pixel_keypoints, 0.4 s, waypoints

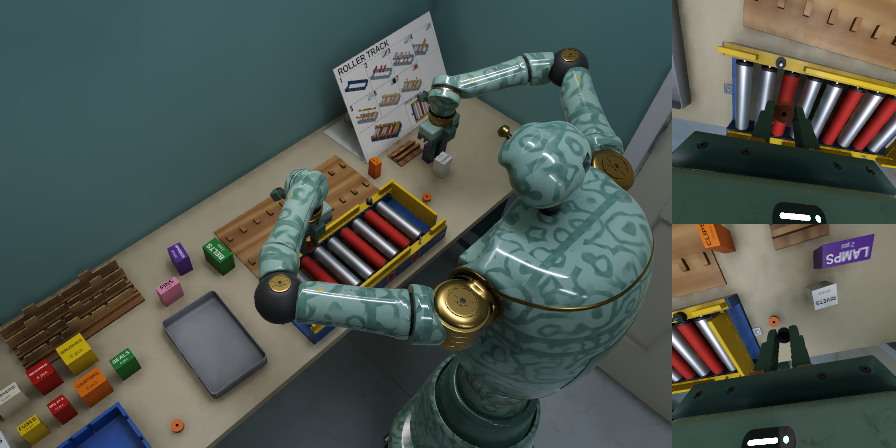R 267 -195 1602, -1 62 79, 74 -53 43, 16. L -66 52 1405, -2 62 78, 74 -52 43, 26. Base. Camera 2134, 1 -62 -79

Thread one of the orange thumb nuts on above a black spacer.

R602349496593401498597396494 L471483500475527496469534504 B500500499
